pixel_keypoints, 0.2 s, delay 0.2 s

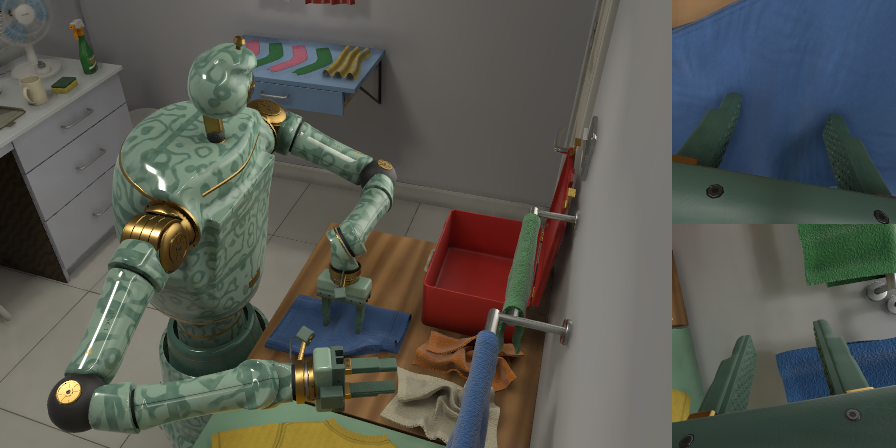R 85 249 988, 100 -5 5, -1 -79 -61, 46. L 15 224 1357, -3 89 45, -93 -19 30, 65. Base. Camera 1026, -4 -79 -61

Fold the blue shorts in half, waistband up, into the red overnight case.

R478732500 L508580501489642500521655502 B500500500
